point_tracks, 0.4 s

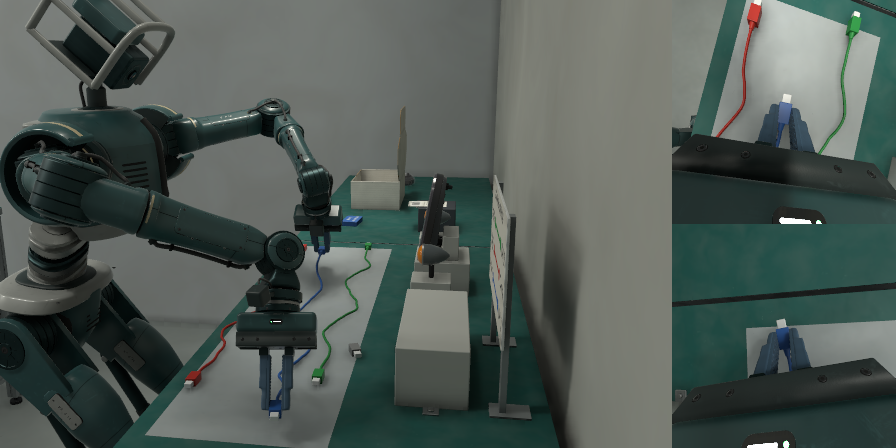R -83 245 957, 0 96 -29, -100 0 1, 16. L -35 56 1715, 7 73 68, 99 2 -13, 16. Base. Camera 519, -1 -97 -24
0: (276.8, 313.8, 0.991)
1: (287.9, 400.4, 0.956)
2: (261.9, 400.4, 0.957)
10: (316.5, 209.6, 1.633)
11: (328.1, 245.6, 1.713)
12: (313.8, 245.3, 1.718)
base: (0.000, 0.000, 0.000)

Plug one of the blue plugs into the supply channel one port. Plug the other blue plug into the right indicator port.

0: (270.4, 245.5, 0.968)
1: (283.4, 331.0, 0.936)
2: (268.6, 332.0, 0.933)
10: (313.6, 167.4, 1.609)
11: (327.2, 206.0, 1.686)
12: (319.3, 205.4, 1.692)
